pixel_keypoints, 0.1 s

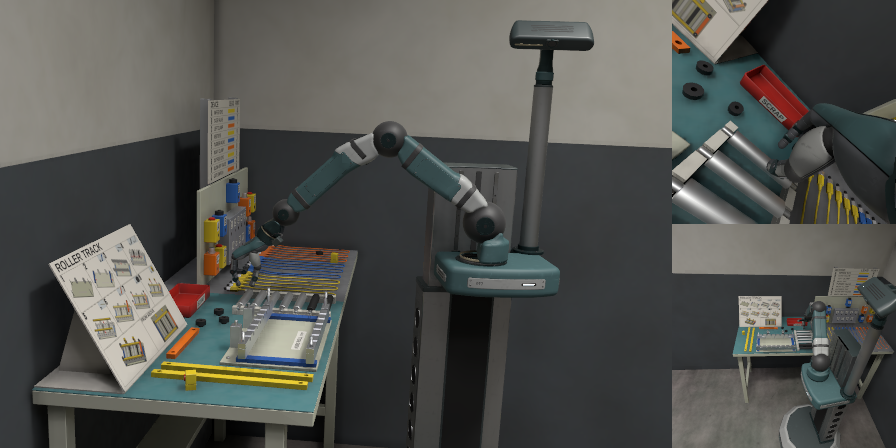R -262 167 2004, -3 97 23, -99 -5 9, 12, tips 16 28 124, 15 66 126, 7 44 75. Base. Camera 628, 4 -98 -19

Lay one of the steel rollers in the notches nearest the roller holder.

R409526500416586500402585500t500500500i500500499m500500500 B500500500
